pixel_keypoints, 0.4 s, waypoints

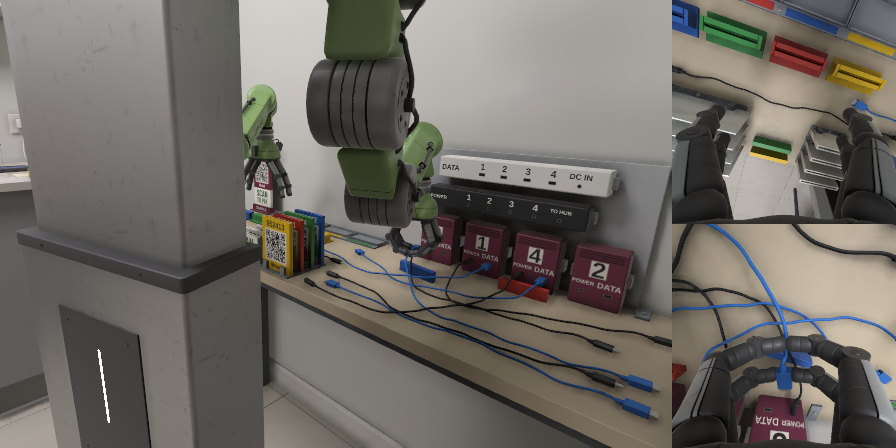R 175 72 938, -1 96 27, -86 -15 49, 0, tips 18 -4 130, 18 9 130, -18 12 128, -18 -14 129. L -213 -102 1219, -2 96 28, 89 15 -44, 126, tips 18 74 147, 18 -74 147, -18 -74 147, -18 74 147. Base. Camera 367, 2 -97 -26

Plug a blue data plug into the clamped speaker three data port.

R595482552595556552586551559t501519483i500470474m500473479r500529478 L427387501449452501409444501 B500500500
